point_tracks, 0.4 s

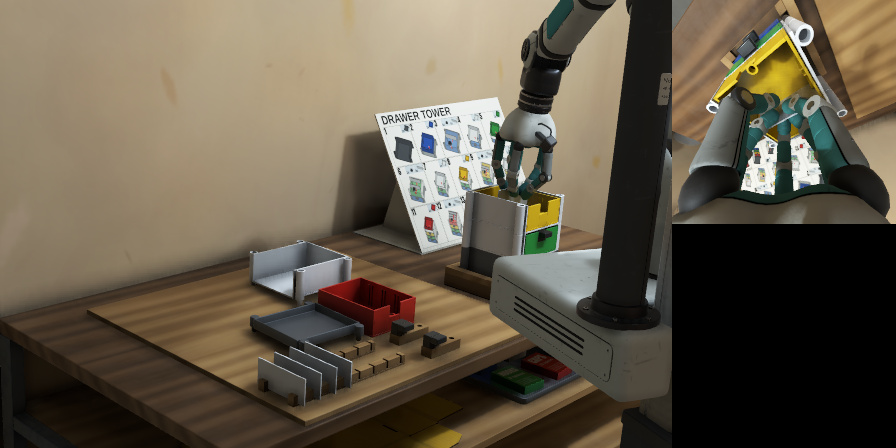R 327 -66 1914, -15 92 37, -70 -36 61, 18, tips 0 -22 147, 11 -5 146, 7 12 149, -8 12 149, -12 -6 147. Base. Camera 1447, 5 -96 -28
0: (529.1, 124.0, 1.870)
1: (523.2, 190.3, 1.902)
2: (506.5, 183.3, 1.926)
3: (0.000, -0.022, 0.147)
4: (0.011, -0.005, 0.146)
5: (0.007, 0.012, 0.149)
6: (-0.008, 0.012, 0.149)
7: (-0.012, -0.006, 0.147)
base: (0.000, 0.000, 0.000)

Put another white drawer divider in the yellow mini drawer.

0: (514.3, 104.7, 1.811)
1: (511.9, 174.3, 1.840)
2: (488.6, 167.2, 1.861)
3: (0.000, -0.024, 0.147)
4: (0.019, -0.007, 0.147)
5: (0.010, 0.016, 0.149)
6: (-0.011, 0.016, 0.148)
7: (-0.020, -0.007, 0.147)
